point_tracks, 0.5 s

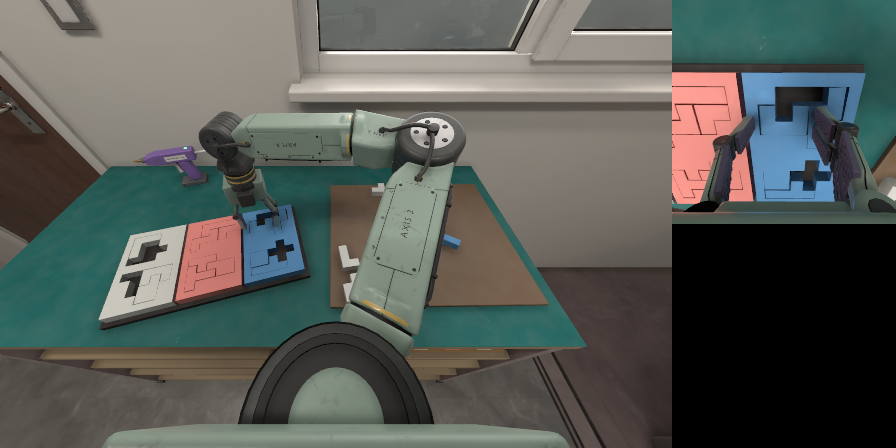R -211 -9 614, 0 64 77, 96 -21 18, 73. Base. Head 0 50. Camera 517, 0 -64 -77
0: (244.7, 186.0, 0.522)
1: (240.6, 223.2, 0.606)
2: (275.4, 216.2, 0.623)
base: (0.000, 0.000, 0.000)
head: (0.001, 0.875)

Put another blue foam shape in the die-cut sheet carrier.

0: (256.1, 175.0, 0.505)
1: (250.2, 213.9, 0.591)
2: (285.8, 208.6, 0.604)
head: (0.003, 0.873)
